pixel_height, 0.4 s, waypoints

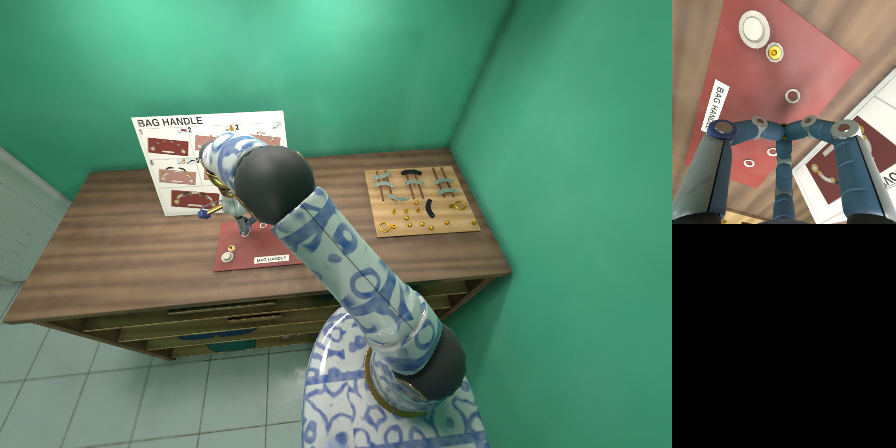R -255 648 445, 1 100 -1, -10 1 99, 2, tips 0 -9 132, 8 5 132, -7 4 132. Base. Head -6 56. Camera 710, 0 82 57, 100 0 0

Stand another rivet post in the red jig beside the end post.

R242230032500500501498t500502499i495497496m505497497 B500500500
